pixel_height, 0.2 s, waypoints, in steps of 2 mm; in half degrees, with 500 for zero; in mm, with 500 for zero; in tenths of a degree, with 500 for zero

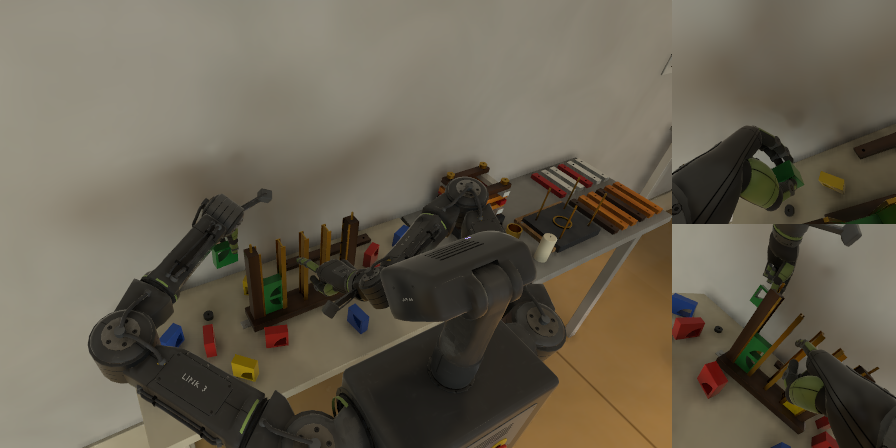R 14 816 683, -16 96 21, -58 -26 77, 0, tips 28 84 87, 27 143 96, 6 40 64, -10 38 59, -21 38 54. L -214 759 780, 13 99 10, 60 0 -80, 18, tips 15 -30 124, 24 -63 125, 6 -63 125, -10 -42 57, -22 -42 52. Base. Camera 1736, 3 66 75, 100 -5 0

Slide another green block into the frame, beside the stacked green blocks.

R323294460500500499500t500499501i500500500m500499501r500500501l500500500 L244230507500501500486t503474490i498514495m500511495r500500500l500500500 B499501500
